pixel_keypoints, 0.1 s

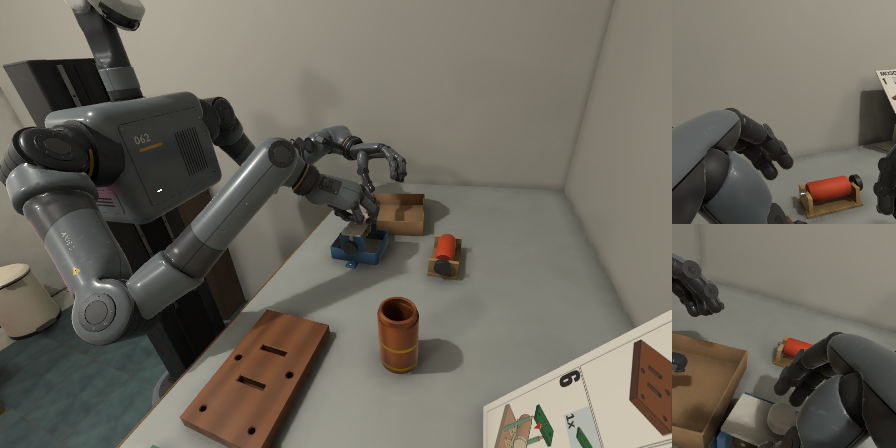R 46 -20 675, 33 57 75, 90 4 -43, 44, tips 17 16 123, 26 77 125, 6 77 124, -13 40 67. L 114 -105 736, 22 92 -32, -77 37 53, 50, tips 17 -13 124, 27 -80 125, 6 -80 124, -16 -80 121. Base. Camera 1204, -11 -87 -48

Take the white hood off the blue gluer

R502431500508485496531486503t500508500i499492500m500493500r500500500 Lt500500500i500500500m500500500r500500500 B500500500
